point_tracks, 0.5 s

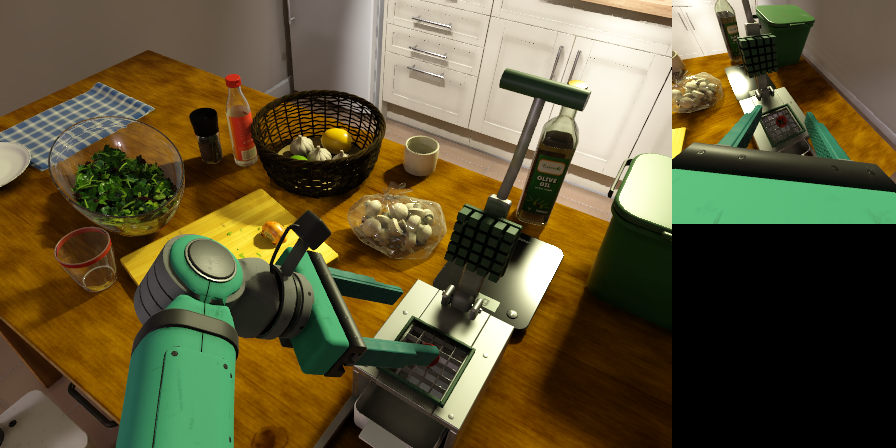R 83 118 590, 76 23 61, 35 64 -68, 80. Camera 695, -1 -72 -69
0: (328.0, 310.1, 0.516)
1: (387.6, 291.3, 0.624)
2: (426.0, 357.8, 0.555)

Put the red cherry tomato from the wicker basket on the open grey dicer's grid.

0: (316.4, 295.1, 0.492)
1: (380.4, 278.6, 0.599)
2: (419.5, 346.4, 0.531)
